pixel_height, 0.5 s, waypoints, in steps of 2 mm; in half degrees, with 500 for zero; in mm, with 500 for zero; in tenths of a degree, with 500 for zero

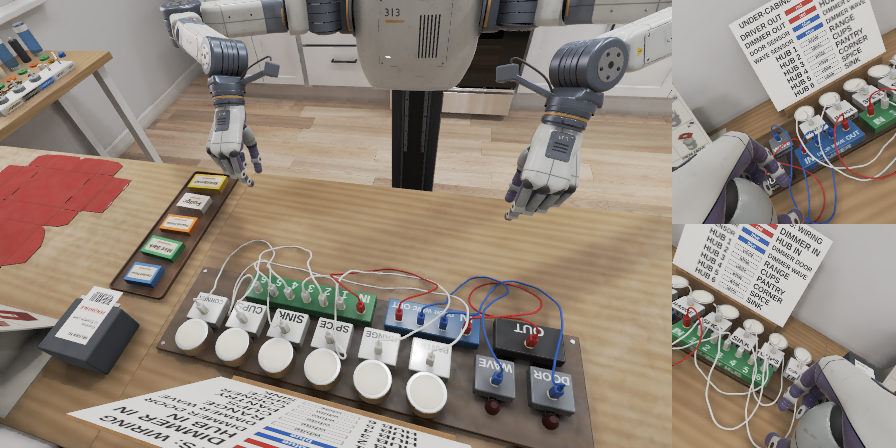R -227 479 565, 17 99 -5, -28 0 -96, 13, tips 15 27 124, 15 67 125, 7 43 74, -10 40 66, -21 39 60. L 239 472 421, -21 98 6, 29 0 96, 14, tips 15 -27 124, 15 -67 125, 7 -43 74, -10 -40 66, -21 -39 60. Base. Camera 1485, -9 75 65, 99 12 0

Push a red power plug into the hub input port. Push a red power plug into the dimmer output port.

R252174503500500500501t500500500i500500500m500500500r500500500l500500500 L517202503499498495501t500501500i500500500m500500500r500500499l500500500
